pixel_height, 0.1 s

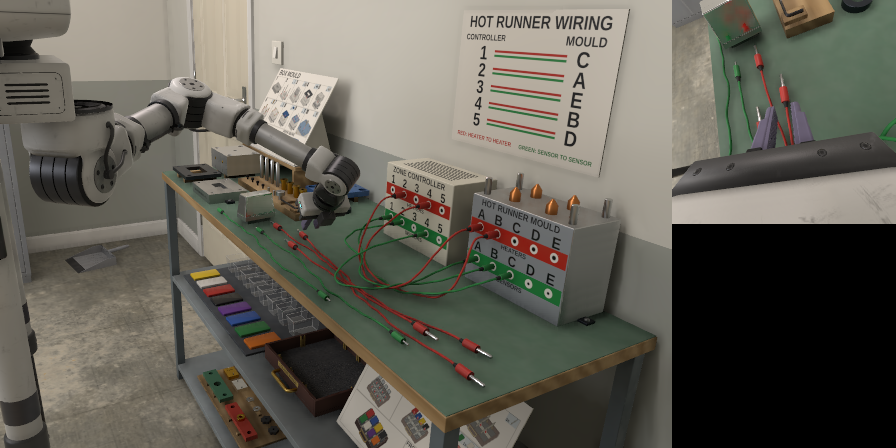R -46 449 1319, -29 70 65, 92 1 40, 21. Base. Camera 505, 1 32 95, 100 -3 0

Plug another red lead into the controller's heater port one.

R309223053 B500500500
